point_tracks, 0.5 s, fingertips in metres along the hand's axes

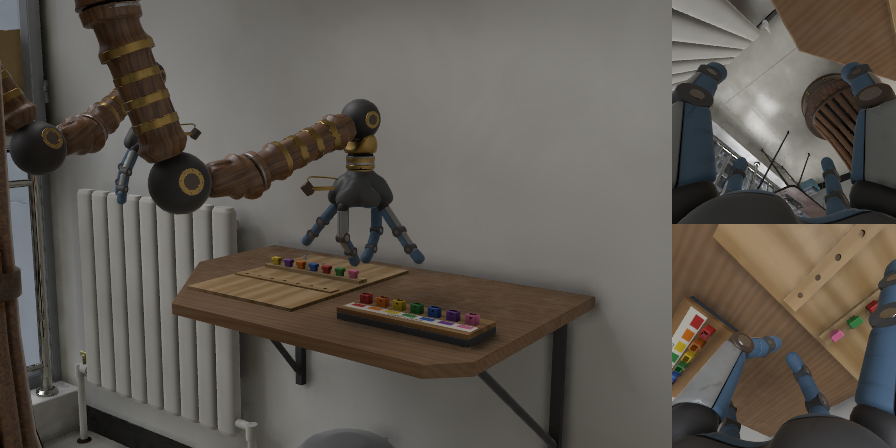R 51 67 1670, 0 99 16, 62 -13 77, 16, tips 0 -18 179, 146 0 157, 0 18 179, -143 0 160. L -454 -79 2001, 0 99 17, 88 8 -47, 195, tips 0 110 179, 110 0 179, 0 -110 179, -110 0 179. Camera 432, 0 -99 -17
0: (359.4, 197.9, 1.651)
1: (354.1, 256.7, 1.656)
2: (364.5, 253.9, 1.684)
3 thumb: (0.000, -0.018, 0.179)
4 index: (0.146, 0.000, 0.157)
5 middle: (0.000, 0.018, 0.179)
6 ring: (-0.143, 0.000, 0.160)
10: (150.3, 142.8, 1.981)
11: (186.5, 194.0, 1.950)
12: (119.5, 188.6, 2.051)
13 thumb: (0.000, 0.110, 0.179)
14 index: (0.110, 0.000, 0.179)
15 middle: (0.000, -0.110, 0.179)
16 ring: (-0.110, 0.000, 0.179)

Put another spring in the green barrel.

0: (338.7, 190.6, 1.770)
1: (333.7, 245.4, 1.776)
2: (343.8, 242.9, 1.804)
4 index: (0.146, 0.000, 0.158)
6 ring: (-0.146, 0.000, 0.158)
10: (150.4, 142.9, 1.981)
11: (186.6, 194.0, 1.951)
12: (119.5, 188.7, 2.052)
